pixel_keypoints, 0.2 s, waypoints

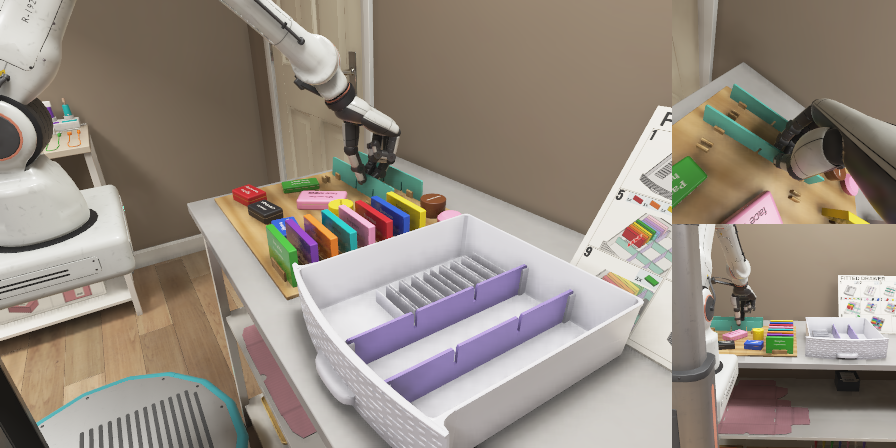R 71 -114 994, 0 90 44, 88 -21 43, 0, tips 21 56 176, 34 76 178, 9 76 177, -14 57 90, -30 56 81. Base. Camera 406, -5 -89 -45

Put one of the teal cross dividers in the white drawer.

R531344497t502523492i497489496m499491496r500500496l501501496
